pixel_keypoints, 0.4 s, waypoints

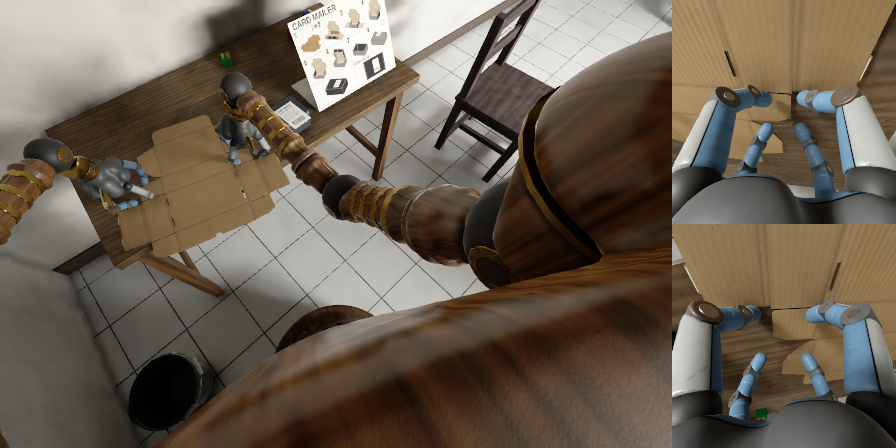R -328 -271 1006, -23 30 93, -92 -36 -11, 92, tips 0 -57 179, 55 0 179, 0 55 179, -55 0 179. L -656 -108 935, 4 18 98, -32 93 -15, 57, tips 0 39 179, 37 0 179, 0 -37 179, -37 0 179. Base. Camera 1632, 0 -42 -91

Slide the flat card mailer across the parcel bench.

R405354505424395505392375504t500500501i500500500m500500500r500500500 L273432505297468504308432505t500500501i500500500m500500500r500500500 B501500500
